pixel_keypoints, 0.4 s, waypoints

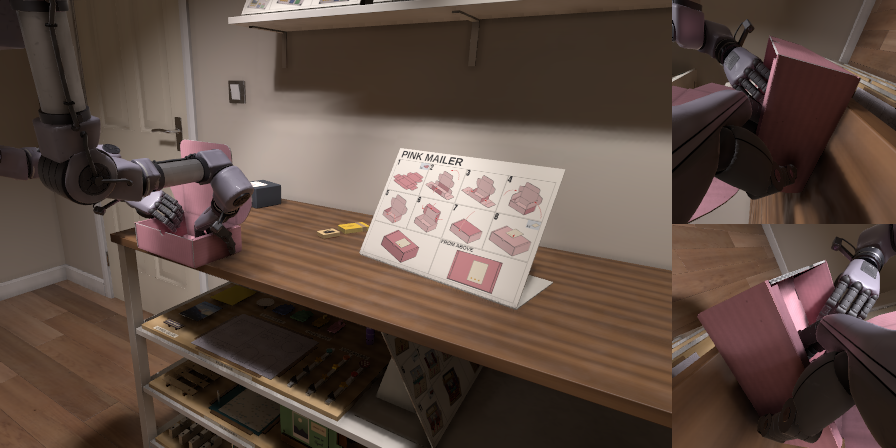R -298 58 1158, 16 73 66, -91 -14 38, 57, tips 15 11 125, 24 83 125, 5 83 125, -14 83 122, -36 84 109. L -465 8 1270, 54 64 55, -72 2 69, 13, tips 14 -39 123, 22 -69 124, 5 -66 126, -12 -66 122, -32 -66 110. Base. Camera 1217, 2 -96 -29

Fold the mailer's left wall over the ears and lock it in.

R365483500396539498370532500t500500499i501506500m500500500r500499500l500500500 L302460500331503502338502498t500503500i500496500m500496500r500496500l499496500 B500500500
